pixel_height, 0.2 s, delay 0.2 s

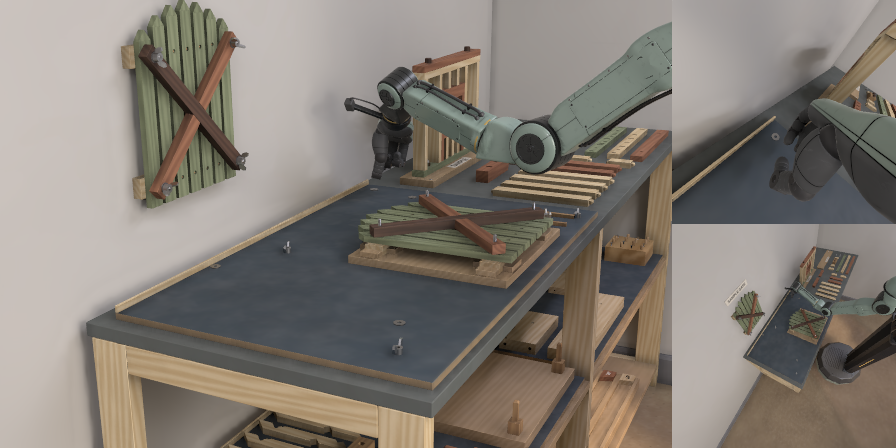R 87 523 2054, -19 98 4, 21 0 98, 13, tips 22 34 129, 24 79 130, 8 53 90, -13 48 80. Base. Camera 580, -1 29 96, 100 2 0

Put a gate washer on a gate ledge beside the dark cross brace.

R382176044501503502499t500500500m500500500r500500500
